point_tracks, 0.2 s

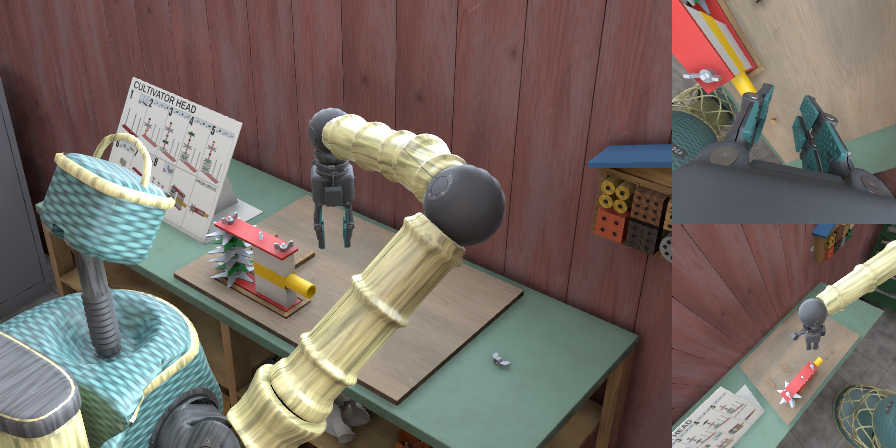R -4 20 1825, 2 84 54, 100 -5 3, 38. Camera 1194, -3 -84 -54
0: (331.6, 181.3, 1.761)
1: (318.7, 233.8, 1.824)
2: (347.3, 232.4, 1.826)

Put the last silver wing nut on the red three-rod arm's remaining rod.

0: (357.8, 196.4, 1.750)
1: (344.1, 251.4, 1.804)
2: (372.5, 244.6, 1.823)
